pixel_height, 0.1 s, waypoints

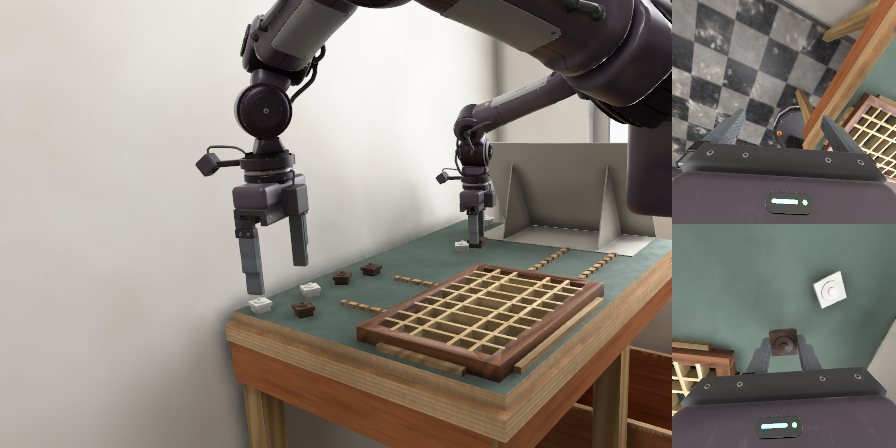R 318 375 1410, 0 100 0, 50 0 86, 37. L -92 225 751, 0 100 0, 41 0 91, 110. Base. Camera 462, -2 22 98, 100 8 0

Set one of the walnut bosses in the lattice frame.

R480230115499499500491 L279269236500501500500 B500500500
